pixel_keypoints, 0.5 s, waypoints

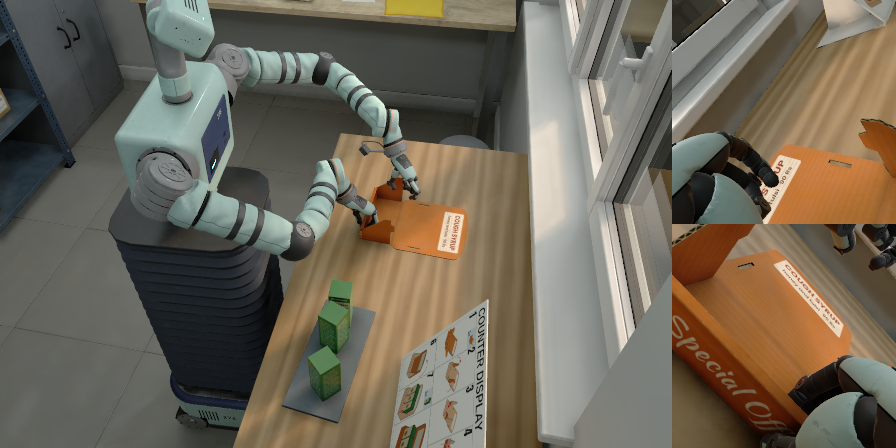R 78 3 1600, -2 69 73, 96 22 -18, 4, tips 13 36 103, 18 52 104, 3 54 104. L 181 -79 1547, -5 78 62, -71 -46 53, 31, tips 12 -9 91, 13 -69 91, 5 -37 62. Base. Camera 1161, -2 -70 -71

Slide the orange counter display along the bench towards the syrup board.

R506451508502497507507498508t503517492i500491497m500496499 L601450506585490511601501520t500500500i499500500m500500499 B500500500
